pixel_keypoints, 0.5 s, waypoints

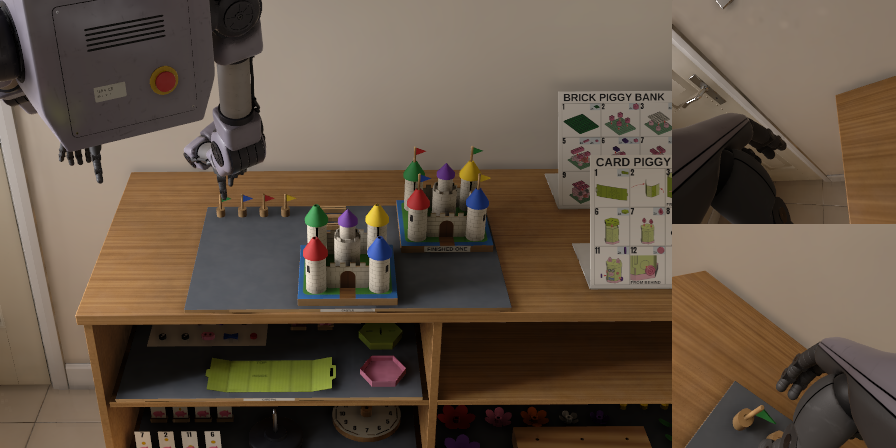R -278 -92 2390, 1 86 52, 0 -52 86, 50, tips 15 13 124, 23 78 125, 5 79 126, -11 40 66, -27 38 59. L -588 -133 2289, 1 86 52, 51 44 -74, 96, tips 15 12 123, 26 -105 124, 5 -106 125, -16 -106 122, -40 -102 103. Base. Camera 1251, -1 -86 -52

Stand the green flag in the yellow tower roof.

R386394507388463513390452501t500519500i499485500m500484500r500500500l500500500 L249349500264431500249402500 B500500500
